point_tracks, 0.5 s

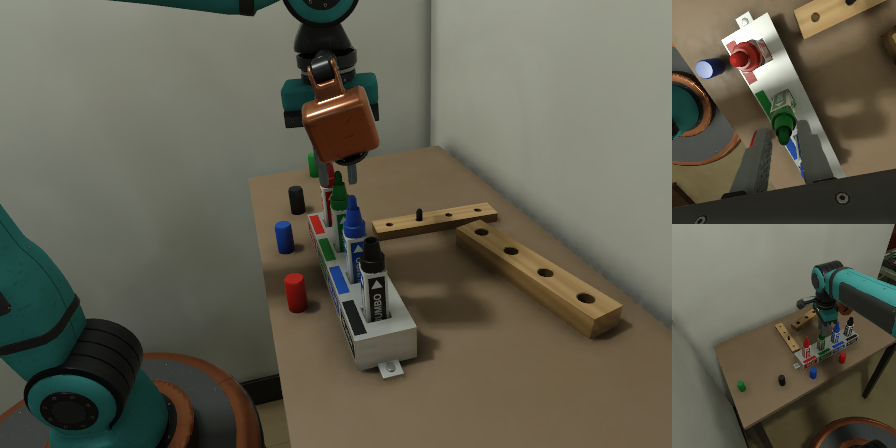R 3 -65 615, 9 87 49, 100 -7 -6, 26. Camera 402, -9 -87 -49
0: (328.0, 79.2, 0.557)
1: (319.6, 174.5, 0.617)
2: (354.5, 171.9, 0.614)

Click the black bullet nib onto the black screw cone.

0: (335.8, 54.4, 0.553)
1: (325.1, 152.9, 0.613)
2: (363.5, 149.9, 0.610)
